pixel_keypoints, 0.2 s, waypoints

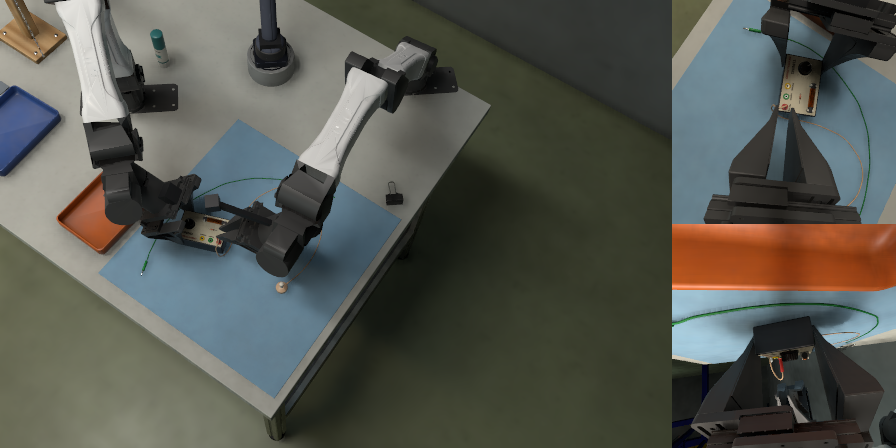R -286 4 1269, 60 47 64, 23 -88 42, 59. L -198 15 1190, -64 21 74, 23 -86 45, 14. Camera 1181, 6 -43 -90

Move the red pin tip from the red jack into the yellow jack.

R297454500341528501353476499 L428493522395498522389523523
